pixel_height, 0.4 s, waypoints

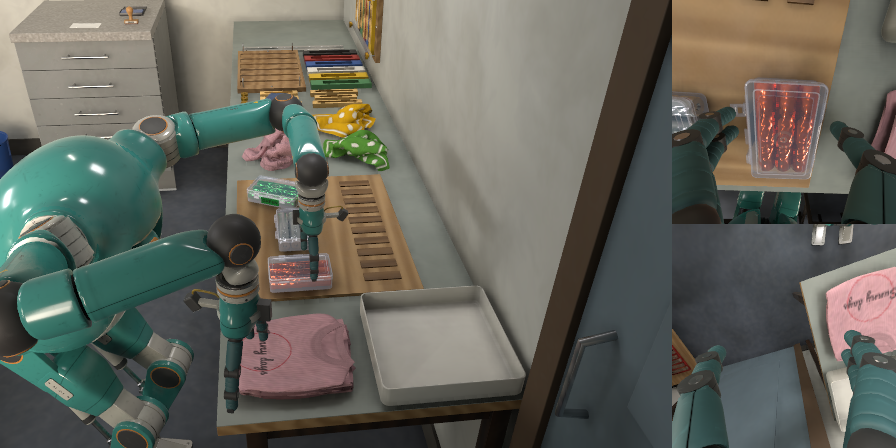R -127 712 679, 0 100 0, 14 0 99, 126, tips 0 -75 146, 12 74 147, -12 74 147. L -41 865 1162, -1 100 -1, 13 -1 -99, 104, tips 0 61 145, 12 -61 147, -12 -60 147. Base. Camera 933, 1 55 83, 100 -2 0

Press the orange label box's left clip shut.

R244364221 L311266044500501499493t500495500i500500500m500503500
